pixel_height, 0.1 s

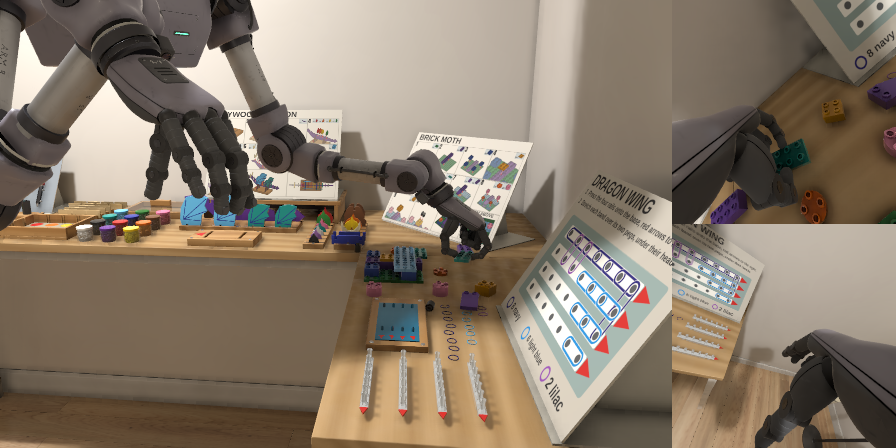R -143 106 549, 0 100 0, 88 0 -48, 96, tips 15 -12 123, 26 105 124, 5 106 125, -16 106 122, -40 102 103. L 281 375 1160, 0 100 0, -97 0 24, 15, tips 15 -25 108, 23 -66 109, 5 -44 64, -12 -42 56, -28 -39 52. Base. Camera 414, 0 25 97, 100 1 0

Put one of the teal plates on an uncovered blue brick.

R194193308500500500500t500500500i500500500m500500500r500500500 L441251049501491501485t503483493i499517491m500500500r500500500l500500500 B500500500
